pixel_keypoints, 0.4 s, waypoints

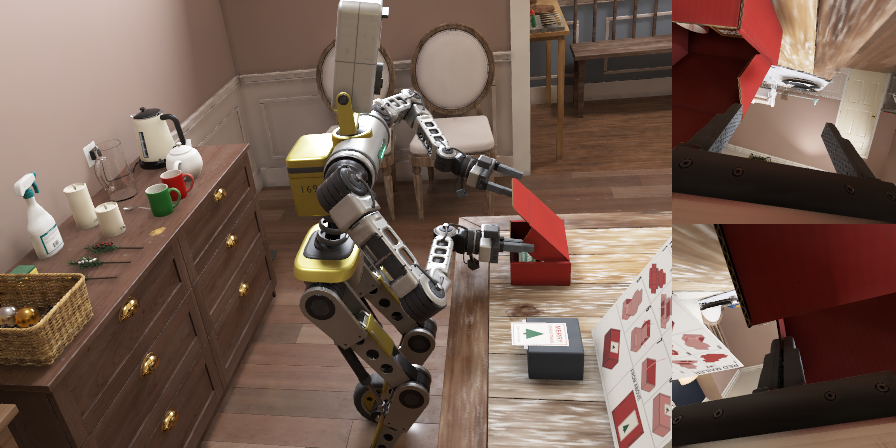R 484 57 1623, 97 8 -21, 22 -50 84, 2. L 506 -115 1836, 88 36 -30, 46 -51 72, 95. Base. Camera 996, -15 -87 -47

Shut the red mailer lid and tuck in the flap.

R642526500690535502690530498 L645399495689421488669446496 B500500500
